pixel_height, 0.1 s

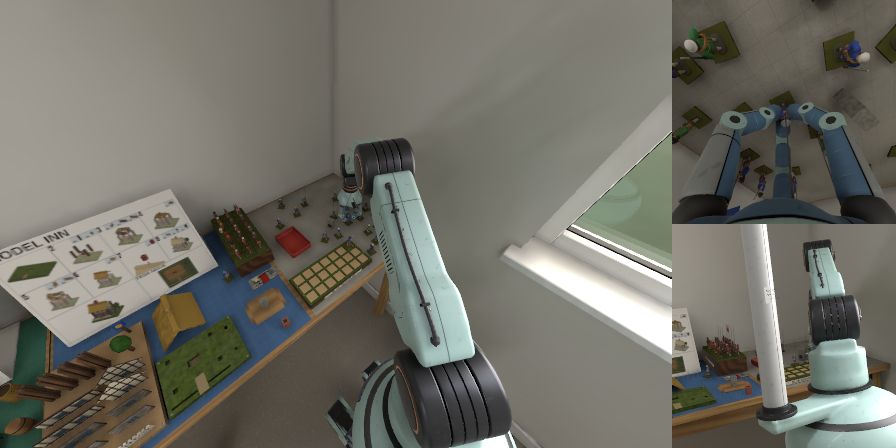R 54 664 684, 0 100 -1, -95 0 30, 5, tips 0 -11 146, 11 6 147, -8 3 146. Base. Head -41 46. Camera 698, 0 72 70, 100 0 0

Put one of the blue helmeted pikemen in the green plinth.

R348215042500500500495t500506497i492495495m507498496 B500500500
